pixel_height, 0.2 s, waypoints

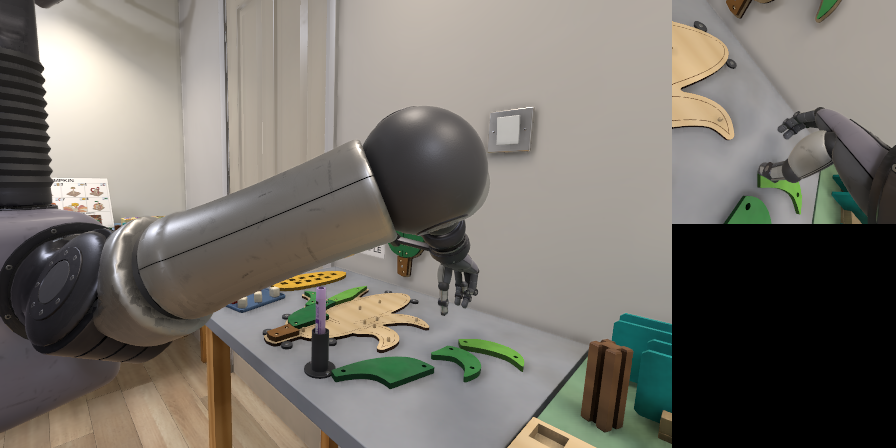R 220 223 596, 0 100 0, 74 0 68, 48, tips 13 9 105, 20 70 105, 6 70 105, -8 34 55. Base. Camera 286, 0 13 99, 100 -2 0

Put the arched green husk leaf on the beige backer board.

R483318053501473499501t500500500i500500500m500500500r500500500 B500500500
